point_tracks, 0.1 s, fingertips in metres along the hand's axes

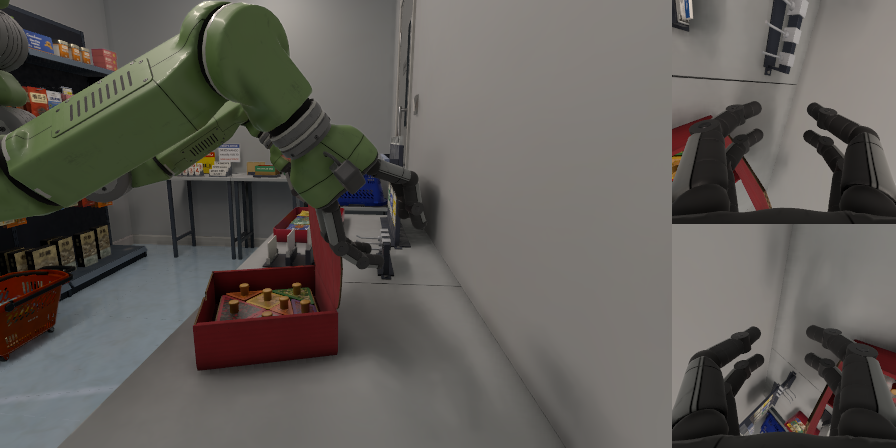R 64 11 440, 61 65 46, -73 68 0, 50, tips 18 -33 147, 18 33 147, -18 33 147, -18 -33 147. L -20 -78 807, 71 69 13, 70 -71 -1, 50, tips 18 33 147, 18 -33 147, -18 -33 147, -18 33 147. Base. Camera 1083, 1 -97 -23
0: (326.3, 160.1, 0.385)
1: (408.8, 212.5, 0.440)
2: (366.3, 252.0, 0.440)
3 thumb: (0.018, -0.033, 0.147)
4 index: (0.018, 0.033, 0.147)
5 middle: (-0.018, 0.033, 0.147)
6 ring: (-0.018, -0.033, 0.147)
10: (286.7, 149.2, 0.792)
11: (336.9, 176.8, 0.807)
12: (314.8, 199.4, 0.807)
13 thumb: (0.018, 0.033, 0.147)
14 index: (0.018, -0.033, 0.147)
15 middle: (-0.018, -0.033, 0.147)
16 ring: (-0.018, 0.033, 0.147)
base: (0.000, 0.000, 0.000)

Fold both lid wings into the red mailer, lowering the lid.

0: (319.5, 160.5, 0.383)
1: (404.9, 209.3, 0.439)
2: (362.7, 251.2, 0.440)
3 thumb: (0.018, -0.034, 0.147)
4 index: (0.018, 0.034, 0.147)
5 middle: (-0.018, 0.034, 0.147)
6 ring: (-0.018, -0.034, 0.147)
10: (286.2, 149.2, 0.792)
11: (336.7, 176.4, 0.807)
12: (314.1, 199.5, 0.808)
13 thumb: (0.018, 0.034, 0.147)
14 index: (0.018, -0.034, 0.147)
15 middle: (-0.018, -0.034, 0.147)
16 ring: (-0.018, 0.034, 0.147)
